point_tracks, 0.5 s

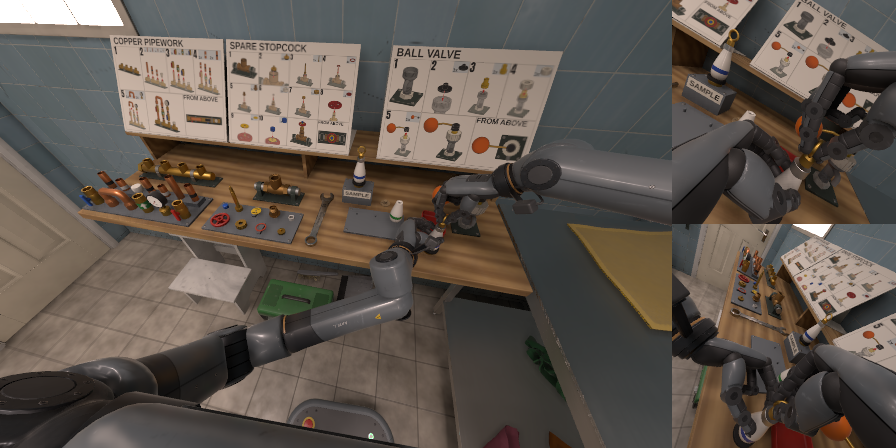R 263 -15 540, -5 67 74, -72 -54 44, 0, tips 16 40 123, 24 54 125, 6 55 124, -13 40 65. L 257 27 587, 89 9 45, 26 70 -66, 21, tips 17 -27 123, 25 -63 125, 6 -66 124, -13 -42 57. Camera 515, 0 -69 -73
0: (468.4, 175.7, 0.451)
1: (447.9, 219.0, 0.535)
2: (440.1, 214.6, 0.544)
3: (0.016, 0.040, 0.123)
4: (0.024, 0.054, 0.125)
5: (0.006, 0.055, 0.124)
6: (-0.013, 0.040, 0.065)
10: (398.3, 229.9, 0.533)
11: (437.7, 239.1, 0.573)
12: (429.1, 227.7, 0.600)
13: (0.017, -0.027, 0.123)
14: (0.025, -0.063, 0.125)
15: (0.006, -0.066, 0.124)
16: (-0.013, -0.042, 0.057)

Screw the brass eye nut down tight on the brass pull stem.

0: (465.7, 175.9, 0.452)
1: (444.8, 218.9, 0.537)
2: (441.2, 212.6, 0.550)
3: (0.021, 0.067, 0.110)
4: (0.023, 0.037, 0.117)
5: (0.006, 0.042, 0.117)
6: (-0.013, 0.040, 0.059)
10: (398.1, 230.4, 0.536)
11: (435.6, 237.7, 0.581)
12: (430.0, 230.4, 0.599)
13: (0.020, -0.056, 0.113)
14: (0.024, -0.047, 0.119)
15: (0.006, -0.052, 0.118)
16: (-0.013, -0.041, 0.057)
